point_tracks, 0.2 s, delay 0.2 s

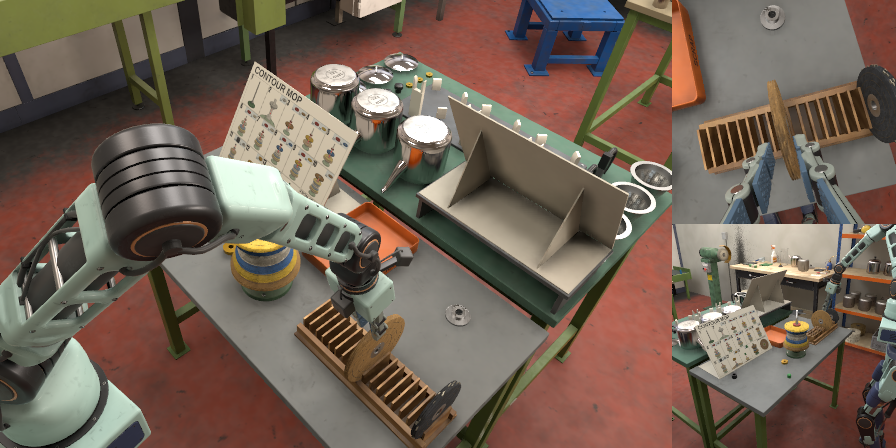R 62 180 998, 15 55 82, 68 54 -49, 25. Base. Camera 1046, 4 -70 -71
0: (361.8, 293.2, 0.900)
1: (360.5, 315.0, 1.010)
2: (378.4, 330.8, 0.987)
base: (0.000, 0.000, 0.000)

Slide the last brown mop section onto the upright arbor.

0: (362.8, 301.0, 0.923)
1: (361.6, 321.6, 1.033)
2: (379.1, 337.1, 1.010)
